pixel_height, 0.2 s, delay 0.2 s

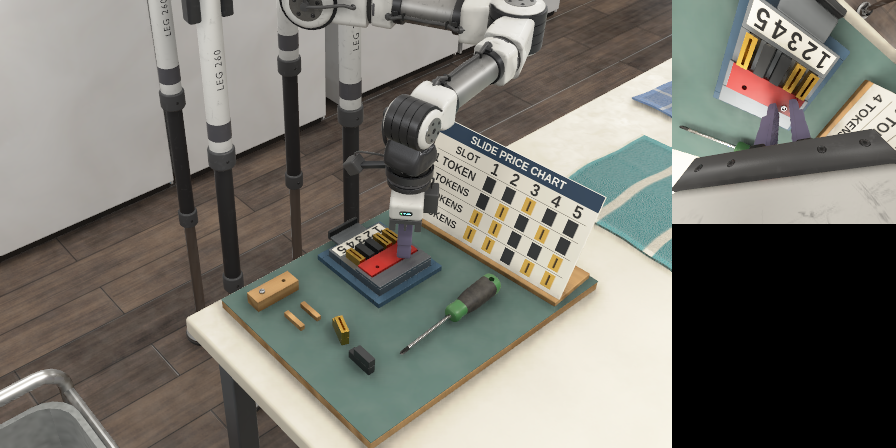R 106 854 1003, 0 100 1, 12 -1 99, 16. Camera 915, 0 63 78, 100 0 0

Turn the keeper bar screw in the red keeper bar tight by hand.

R404244061500478500484
